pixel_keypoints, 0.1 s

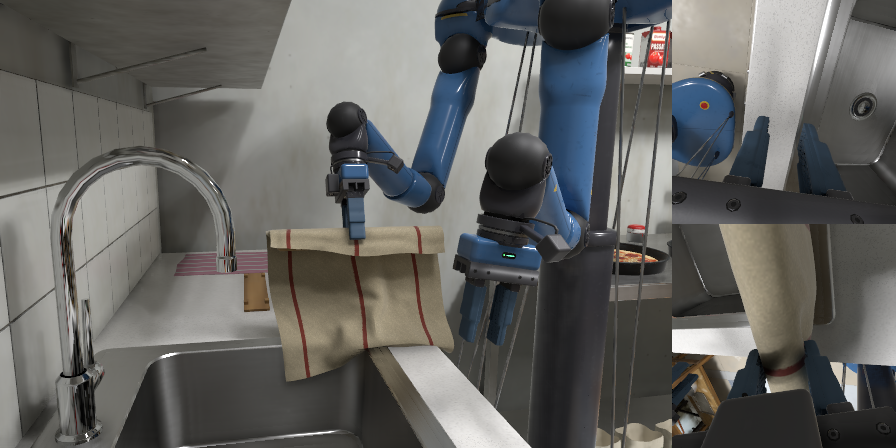R 34 21 917, 6 98 -21, -15 22 96, 39. L 191 141 657, -17 98 11, -97 -15 -19, 30. Base. Camera 370, 0 -99 -17

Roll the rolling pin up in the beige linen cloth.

R509440533515529546511533530 L663526500 B500500500
